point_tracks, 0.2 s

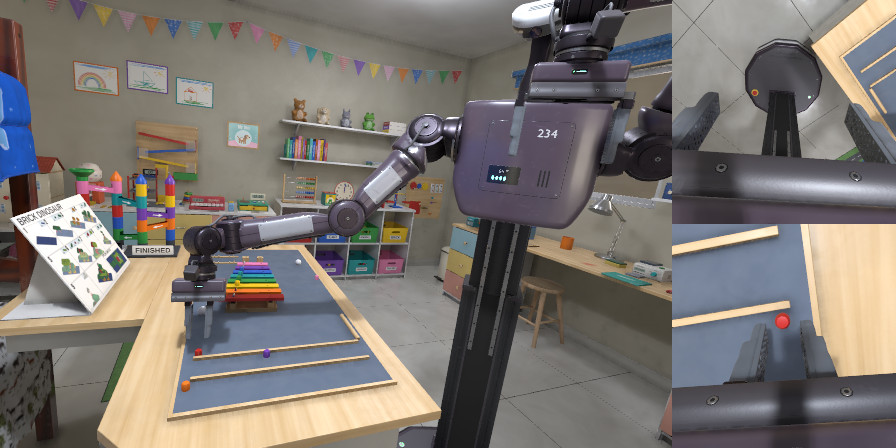R -313 246 742, -3 100 -4, -97 -4 -26, 28. L 335 -109 492, -9 97 20, -90 -17 41, 110. Base. Camera 484, 10 -97 -20
0: (199.7, 278.1, 0.747)
1: (208.4, 330.8, 0.748)
2: (185.8, 331.8, 0.736)
10: (577.2, 65.0, 0.468)
11: (509.6, 147.3, 0.519)
12: (611.4, 154.2, 0.466)
base: (0.000, 0.000, 0.000)

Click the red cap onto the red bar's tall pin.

0: (199.7, 277.9, 0.747)
1: (208.2, 330.7, 0.748)
2: (185.6, 331.6, 0.736)
10: (577.2, 65.0, 0.468)
11: (509.7, 147.2, 0.519)
12: (611.4, 154.1, 0.466)
